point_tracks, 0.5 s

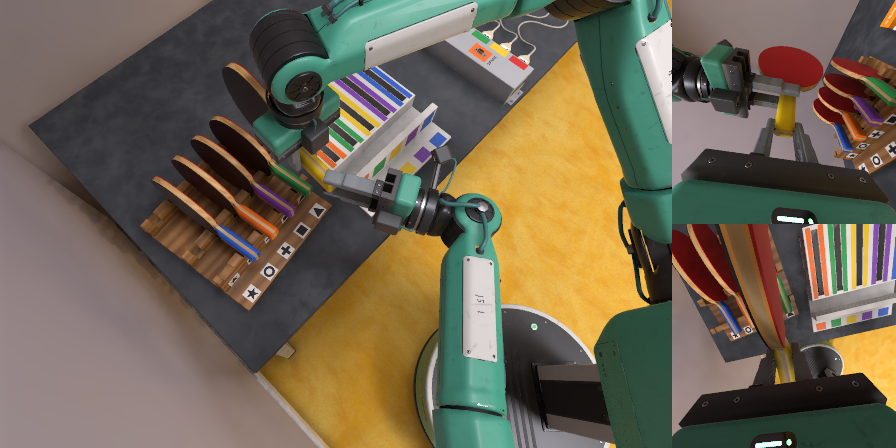R -51 -105 619, -1 34 94, 74 -63 24, 22. L -5 -60 598, -95 -29 9, -2 33 94, 27. Camera 828, 2 -35 -94
0: (295.7, 107.9, 0.506)
1: (291.3, 163.3, 0.614)
2: (312.0, 147.0, 0.624)
10: (409.3, 206.0, 0.587)
11: (331.4, 189.2, 0.620)
12: (331.7, 175.7, 0.575)

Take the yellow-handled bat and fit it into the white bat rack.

0: (295.7, 108.1, 0.506)
1: (296.7, 159.1, 0.616)
2: (306.7, 151.3, 0.621)
10: (409.3, 206.1, 0.586)
11: (331.4, 193.0, 0.635)
12: (331.8, 169.9, 0.559)
